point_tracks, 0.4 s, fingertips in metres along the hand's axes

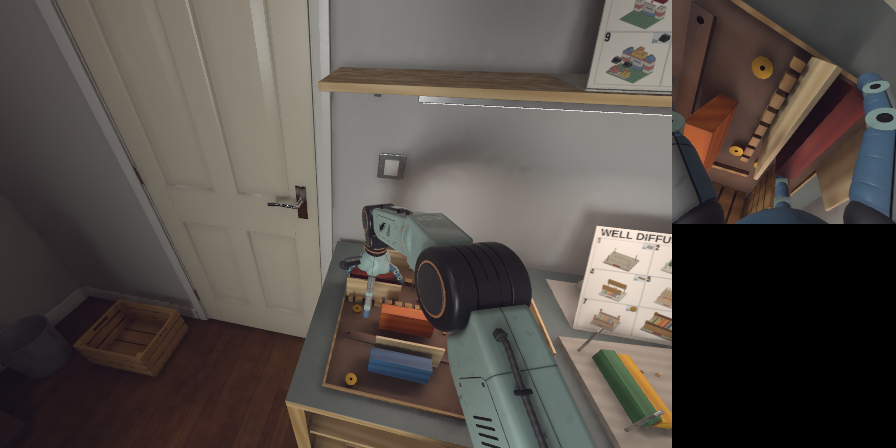R 108 189 817, 0 80 60, 24 -58 78, 142, tips 0 -111 127, 80 42 142, -82 43 141. Base. Camera 1573, 0 -80 -60
0: (373.9, 256.5, 0.745)
1: (366.6, 307.4, 0.754)
2: (373.9, 266.3, 0.880)
3 thumb: (0.000, -0.111, 0.127)
4 index: (0.080, 0.042, 0.142)
5 middle: (-0.082, 0.043, 0.141)
base: (0.000, 0.000, 0.000)

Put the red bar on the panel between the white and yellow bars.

0: (377.6, 243.1, 0.712)
1: (369.4, 296.3, 0.722)
2: (377.4, 255.4, 0.847)
3 thumb: (0.000, -0.112, 0.126)
4 index: (0.064, 0.040, 0.149)
5 middle: (-0.065, 0.040, 0.148)
